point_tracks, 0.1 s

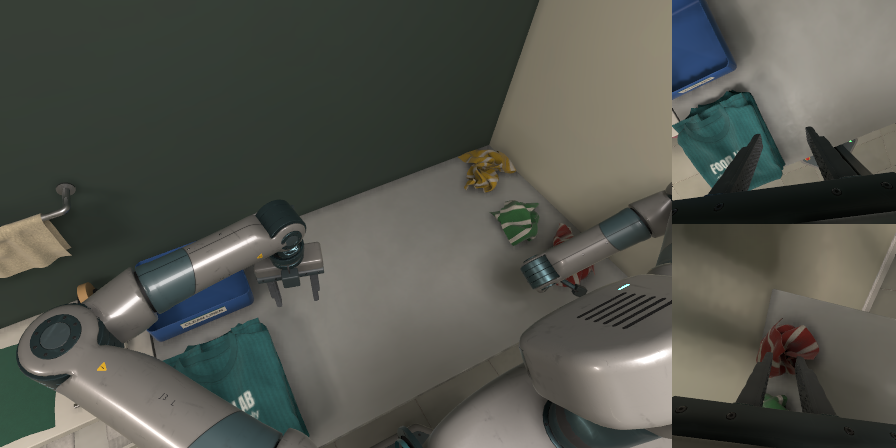R 657 123 1161, 65 3 76, -50 77 40, 36. L -86 160 891, 4 61 79, 99 -15 7, 70. Base. Camera 1119, -4 -61 -79
0: (553.4, 268.0, 1.070)
1: (570.8, 258.5, 1.149)
2: (556.5, 272.7, 1.172)
10: (289.4, 267.3, 0.796)
11: (316.3, 292.3, 0.894)
12: (275.9, 299.2, 0.887)
base: (0.000, 0.000, 0.000)

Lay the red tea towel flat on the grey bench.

0: (555.9, 267.6, 1.077)
1: (573.0, 258.2, 1.157)
2: (558.8, 272.3, 1.180)
10: (289.3, 267.3, 0.796)
11: (316.3, 292.3, 0.894)
12: (275.9, 299.2, 0.887)
